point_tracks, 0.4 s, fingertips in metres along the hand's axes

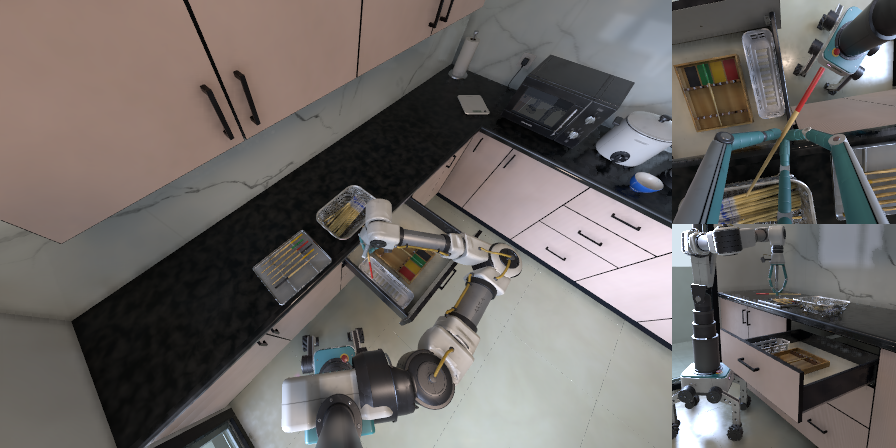R 129 114 930, 0 50 87, -100 7 -4, 4, tips 0 -11 199, 6 5 198, -5 4 198. Base. Camera 1163, 0 -50 -87
0: (369.9, 237.8, 0.825)
1: (368.8, 250.3, 0.930)
2: (363.2, 250.7, 0.929)
3 thumb: (0.000, -0.011, 0.199)
4 index: (0.006, 0.005, 0.198)
5 middle: (-0.005, 0.004, 0.198)
base: (0.000, 0.000, 0.000)

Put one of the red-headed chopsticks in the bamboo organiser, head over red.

0: (396.0, 234.8, 0.863)
1: (391.7, 246.5, 0.969)
2: (387.7, 248.3, 0.965)
3 thumb: (0.000, -0.004, 0.197)
4 index: (0.001, 0.000, 0.196)
5 middle: (0.000, 0.000, 0.196)
